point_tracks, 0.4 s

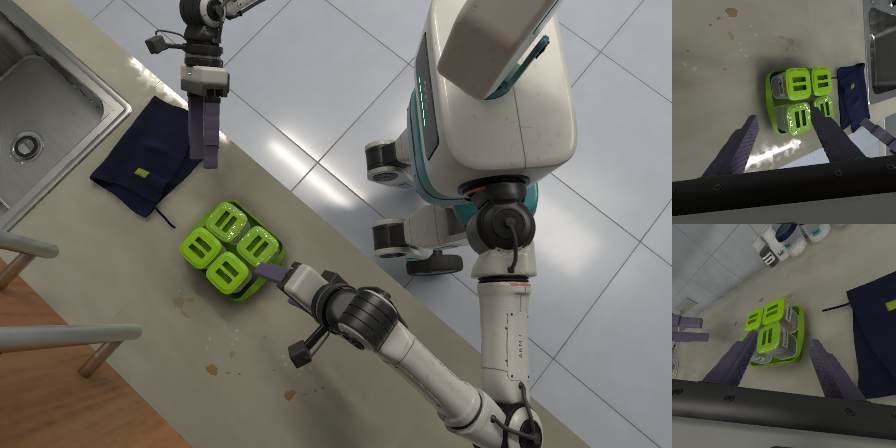R -254 -128 876, -9 94 32, -54 -31 78, 76. L -99 106 803, -54 -6 84, -62 -64 -45, 76. Camera 970, 0 -20 -98
0: (202.1, 91.5, 0.838)
1: (210.4, 161.6, 0.839)
2: (194.7, 151.5, 0.914)
10: (312.7, 297.3, 0.702)
11: (259.3, 267.3, 0.781)
12: (296.4, 299.0, 0.825)

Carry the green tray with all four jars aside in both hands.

done
